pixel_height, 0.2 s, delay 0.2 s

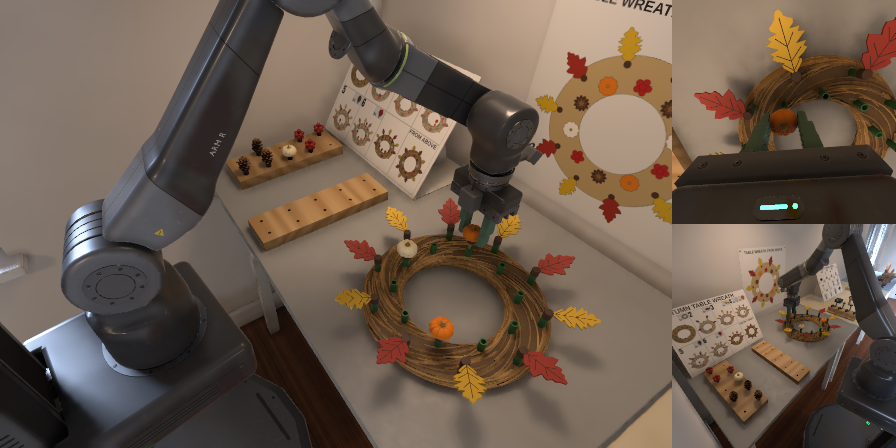R 239 528 545, 0 100 0, 51 0 -86, 35. Base. Camera 618, -2 67 74, 100 3 0

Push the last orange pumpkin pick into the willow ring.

R472235080500500500465 B500500500
